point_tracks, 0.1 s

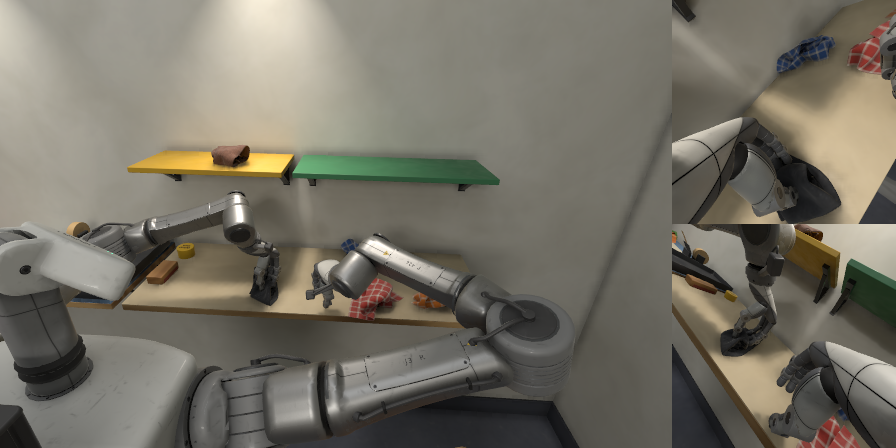R -36 188 907, -11 74 67, -30 -66 69, 38, tips 14 24 134, 25 78 136, 6 78 135, -11 79 131. L -203 173 1012, -7 95 29, -37 25 -90, 32, tips 15 -27 134, 25 -74 135, 6 -74 135, -12 -74 131. Base. Camera 622, 2 -91 -42
0: (325.5, 264.1, 0.827)
1: (324.5, 303.0, 0.887)
2: (318.6, 285.3, 0.927)
3: (0.014, 0.024, 0.134)
4: (0.025, 0.078, 0.136)
5: (0.006, 0.078, 0.135)
6: (-0.011, 0.079, 0.131)
10: (266.7, 243.7, 0.977)
11: (261.2, 285.4, 0.989)
12: (270.8, 278.4, 1.035)
13: (0.015, -0.027, 0.134)
14: (0.025, -0.074, 0.135)
15: (0.006, -0.074, 0.135)
16: (-0.012, -0.074, 0.131)
base: (0.000, 0.000, 0.000)

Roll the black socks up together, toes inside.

0: (325.5, 264.2, 0.827)
1: (324.5, 303.0, 0.887)
2: (318.6, 285.4, 0.927)
4: (0.025, 0.078, 0.135)
10: (265.3, 244.6, 0.970)
11: (262.4, 285.4, 0.993)
12: (271.7, 277.1, 1.037)
13: (0.014, -0.027, 0.134)
14: (0.025, -0.073, 0.135)
